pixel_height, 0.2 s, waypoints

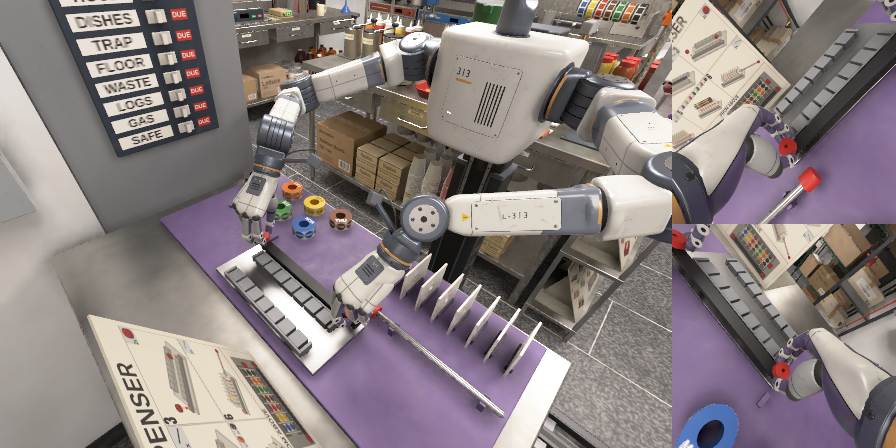R -144 505 548, 0 100 0, -42 0 -91, 20, tips 14 29 124, 24 63 126, 6 66 126, -10 43 56, -22 42 51. L 49 505 348, 1 100 0, 87 0 50, 21, tips 16 -28 124, 24 -63 125, 6 -64 125, -10 -43 55, -22 -42 50. Base. Camera 568, 2 65 76, 100 -4 0

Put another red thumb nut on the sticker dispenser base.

R263233064500539501486t501519494i498491497m499489496r500500500l500500500 L352312061500539501485t500481494i498511496m500509497r500500500l500500500 B500500500
